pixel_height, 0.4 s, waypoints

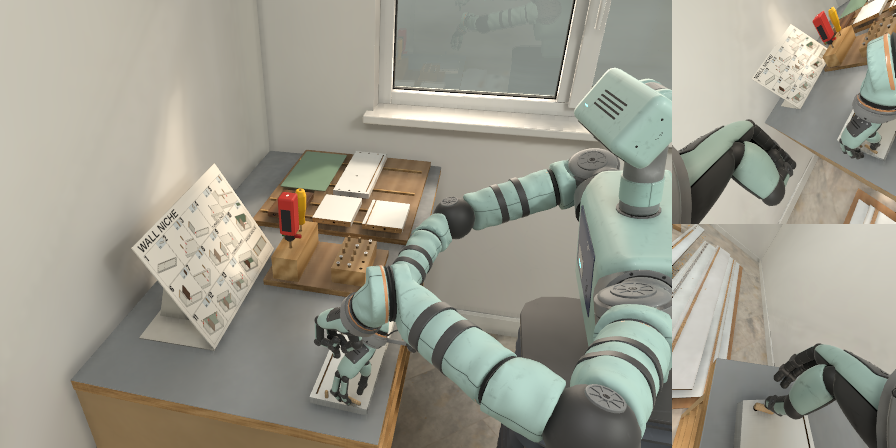R 18 853 750, 0 100 0, -82 0 -58, 20, tips 13 23 105, 20 55 105, 6 56 105. L -10 648 653, 0 100 0, 82 0 -57, 0, tips 18 -37 68, 14 -41 105, 5 -36 62. Base. Camera 912, -1 52 85, 100 2 0

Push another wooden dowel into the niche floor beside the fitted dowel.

R352397049500500500499t500500500i500500500m500500500 L336353264t500499500i500500501m500500501 B500500500
